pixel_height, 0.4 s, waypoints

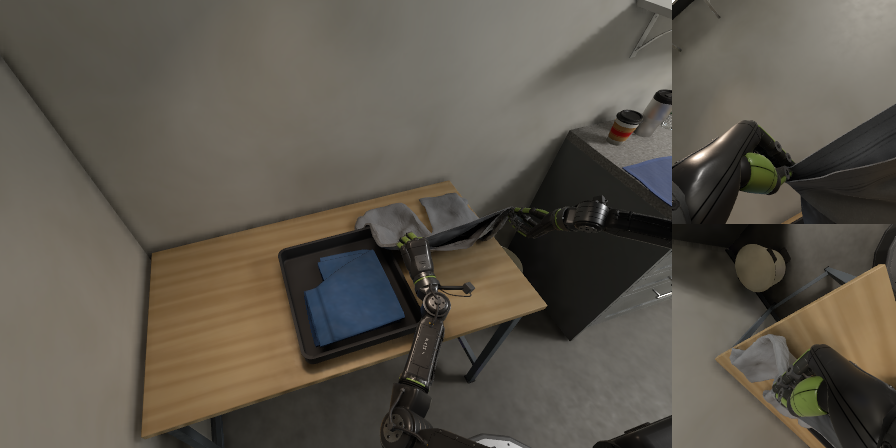R 524 815 754, -56 17 81, 9 99 -14, 0, tips 14 45 123, 22 51 126, 4 51 126, -12 47 122, -27 48 109. L 187 818 650, -16 50 85, 12 86 -49, 0, tips 12 -43 123, 21 -48 125, 4 -51 127, -12 -47 122, -27 -49 109. Base. Camera 1029, -3 75 66, 100 4 0

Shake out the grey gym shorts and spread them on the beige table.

R512206213500500500500t508539475i496473485m502485491r500501500l500500500 L407235210500500500500t510459473i496524485m501517490r500499500l500500500 B481500500
